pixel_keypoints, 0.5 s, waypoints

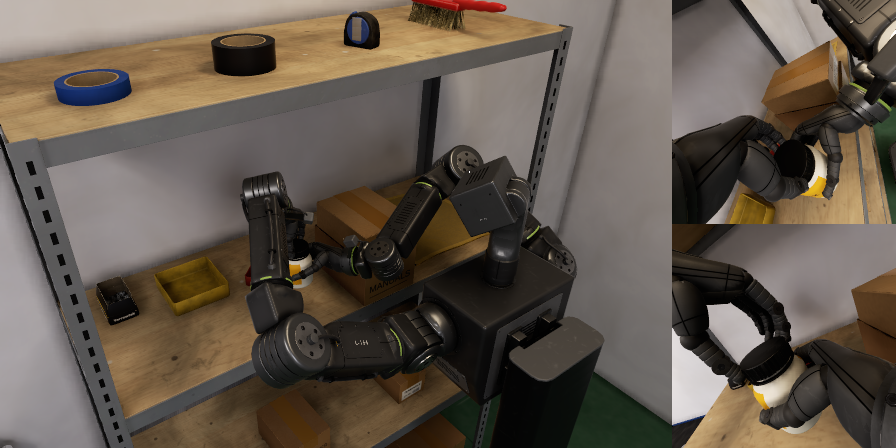R -93 94 1170, -89 45 -7, -32 -51 80, 54, tips 14 6 105, 17 72 105, 4 73 105, -11 75 102, -23 73 92. L -88 46 1141, 1 85 53, -25 51 -82, 47, tips 17 -11 104, 17 -72 105, 2 -70 105, -11 -63 102, -23 -65 91. Camera 853, 0 -85 -53

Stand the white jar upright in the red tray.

R505526500461576505453552495t498520498i500490500m500495500r500495500l500497501 L454456500454542505460520494t486468489i501524496m502512498r500502500l500500500
